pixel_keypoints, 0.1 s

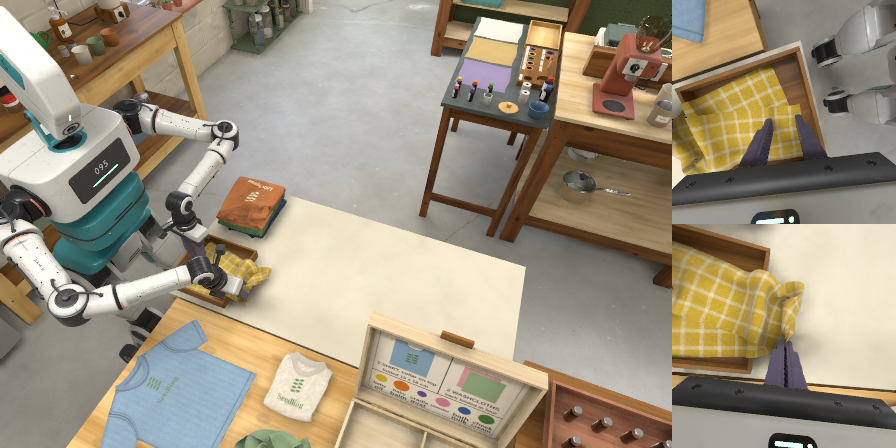R -295 226 1347, 25 39 89, 92 20 -34, 2. L -468 114 1431, -3 68 73, -86 -39 33, 40. Base. Camera 2018, 0 -64 -76

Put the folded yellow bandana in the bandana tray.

R389589500403603501411606499 L354515501355544501369555501
